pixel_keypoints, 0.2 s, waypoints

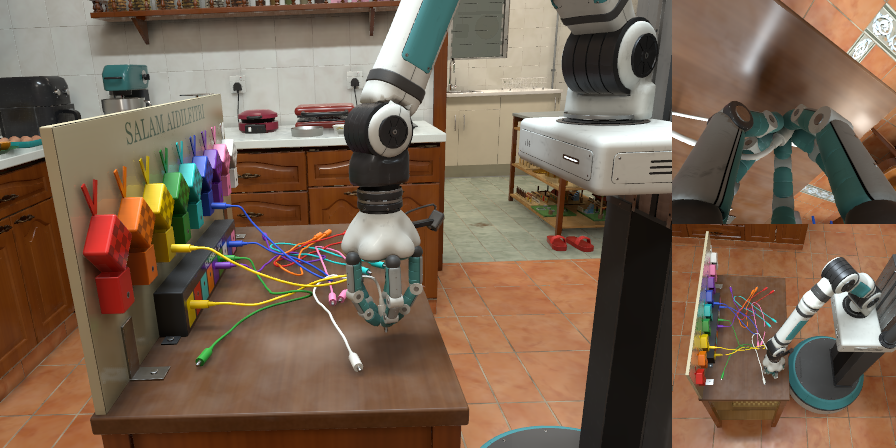R 65 125 718, 5 97 24, -38 24 -89, 11, tips 0 -14 144, 12 -5 146, 9 13 144, -8 9 146, -11 -4 144. Base. Camera 1184, -4 -96 -28

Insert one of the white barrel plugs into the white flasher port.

R550453486552577489538589471t500526480i459516456m480472470r526466458l534512466 B500500500
